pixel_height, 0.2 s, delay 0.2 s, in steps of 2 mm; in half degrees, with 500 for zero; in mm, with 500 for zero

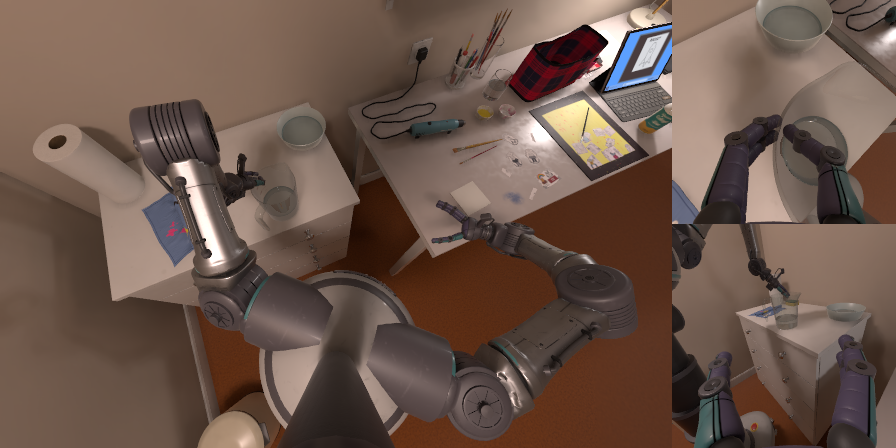R 247 589 234, -96 7 26, 27 2 96, 83, tips 0 -50 96, 8 49 97, -8 49 97. L -212 620 376, 21 75 63, 94 1 -33, 1, tips 0 5 95, 8 -7 97, -8 -9 98. Camera 1571, 0 93 36, 100 0 0

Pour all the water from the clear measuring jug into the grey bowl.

R438221491 L257177476500500500524t500514501i500486499m500488499
